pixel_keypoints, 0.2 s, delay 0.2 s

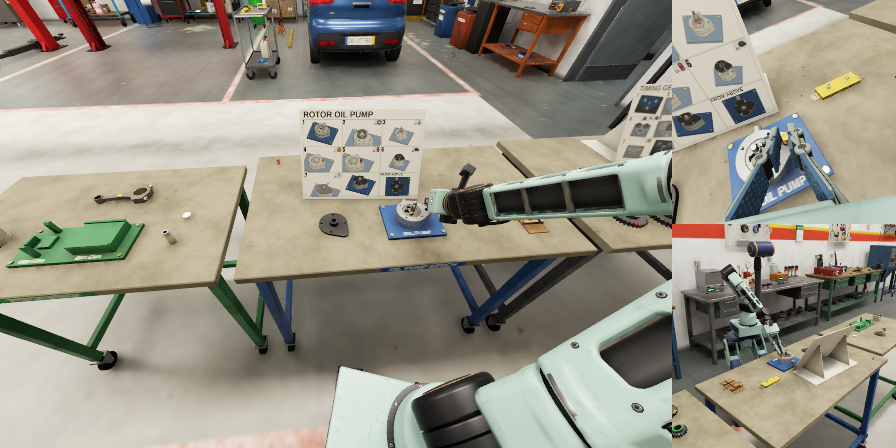R 297 -68 742, 9 -11 99, 99 10 -7, 12. Base. Head 12 48. Camera 601, 0 -67 -74

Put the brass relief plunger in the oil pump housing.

R607469511589467509597468510 E499500
